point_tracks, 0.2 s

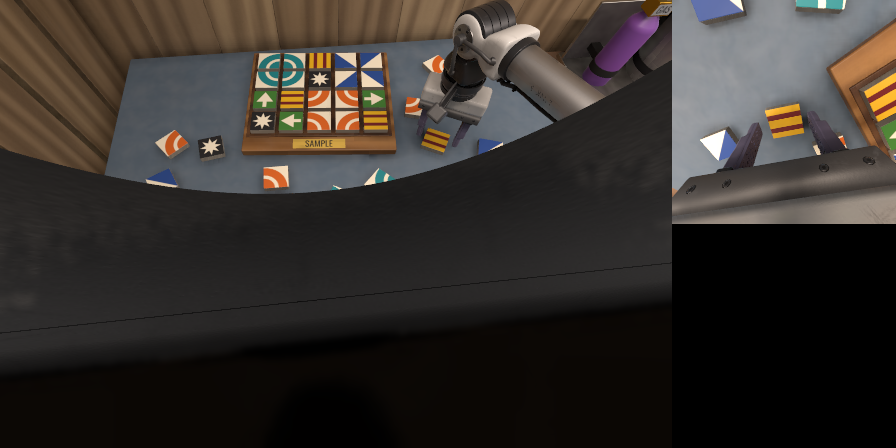R 211 -185 671, 0 41 91, -92 -35 16, 64. Base. Head -6 66. Camera 577, 0 -41 -91
0: (457.5, 87.1, 0.561)
1: (457.9, 139.5, 0.664)
2: (418.0, 126.8, 0.678)
base: (0.000, 0.000, 0.000)
head: (-0.104, 1.153)

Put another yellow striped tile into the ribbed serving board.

0: (458.4, 88.8, 0.566)
1: (458.8, 140.3, 0.669)
2: (419.3, 127.6, 0.683)
head: (-0.102, 1.152)
